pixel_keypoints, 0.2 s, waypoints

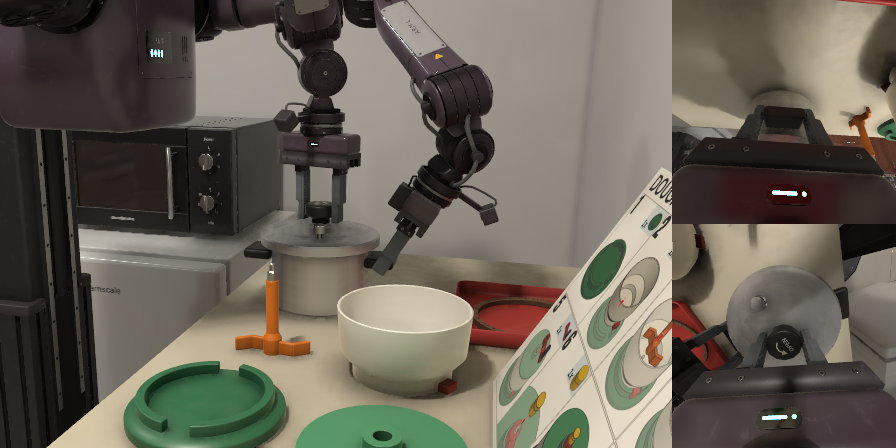R -24 -18 995, -2 97 23, -88 -12 46, 47. L 75 54 987, -51 80 31, -24 21 -95, 56. Base. Camera 357, 2 -97 -23

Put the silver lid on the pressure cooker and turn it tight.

R484364500498485497470477502 L592456501545560505552543496 B500500500
